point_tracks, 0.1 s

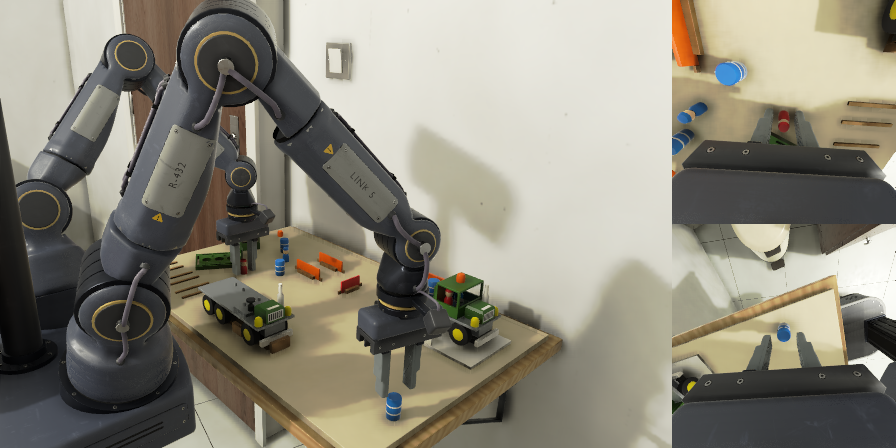R 85 226 762, -2 94 33, -89 13 -44, 36. L -213 100 1240, -3 95 32, -74 20 -64, 30. Base. Camera 531, 2 -95 -33
0: (400.3, 306.2, 0.722)
1: (411.0, 376.4, 0.774)
2: (378.2, 386.7, 0.749)
10: (241.6, 216.8, 1.201)
11: (233.7, 268.7, 1.224)
12: (252.3, 263.3, 1.256)
base: (0.000, 0.000, 0.000)

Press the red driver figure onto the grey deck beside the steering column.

0: (400.4, 306.3, 0.722)
1: (411.0, 376.5, 0.774)
2: (378.2, 386.7, 0.749)
10: (241.7, 216.9, 1.201)
11: (239.5, 267.2, 1.234)
12: (247.1, 265.0, 1.247)
